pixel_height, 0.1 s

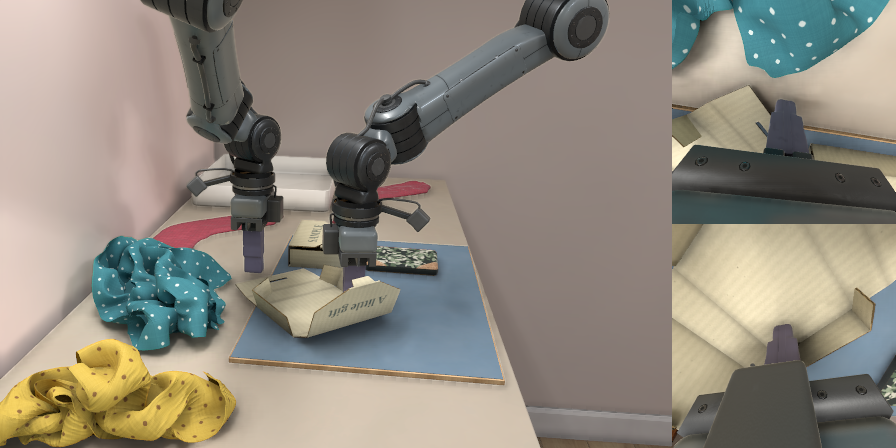R 37 400 831, 0 100 0, -7 0 100, 0. L -122 393 944, 0 100 -1, 10 1 99, 0. Base. Camera 422, 1 32 95, 100 -3 0

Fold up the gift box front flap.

R352305013500500500500 L253267020500500500501 B500500500
